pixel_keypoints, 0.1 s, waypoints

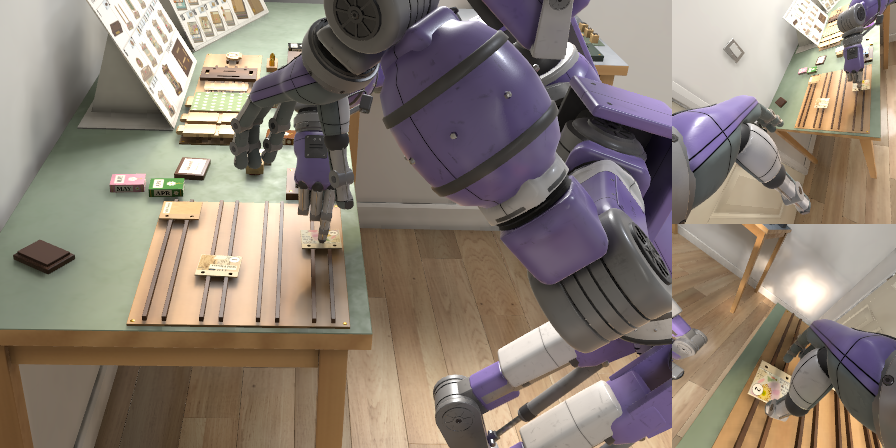R -21 -3 1296, -4 88 47, 3 47 -88, 41, tips 14 8 124, 15 85 125, 6 43 74, -10 40 66. L -33 -48 800, -4 87 50, 68 39 -62, 96, tips 15 12 123, 21 -106 124, 4 -106 125, -13 -107 122. Base. Camera 676, 4 -87 -49

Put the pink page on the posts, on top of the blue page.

R488405507485495508485525505t500499500i500499500m500500500r500500500 L468244501507457501427394500 B500500500
